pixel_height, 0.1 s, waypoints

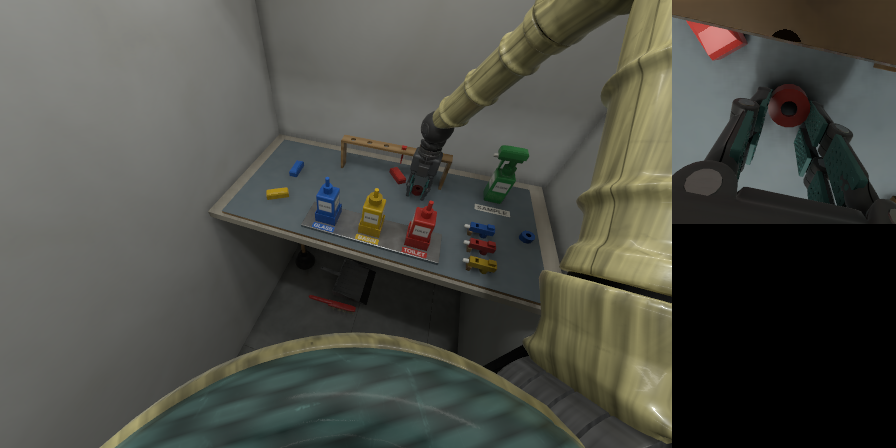R 277 602 665, -1 100 -1, 91 0 -42, 36. Camera 643, 0 76 65, 100 0 0

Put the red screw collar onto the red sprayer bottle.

R419181082500500500465
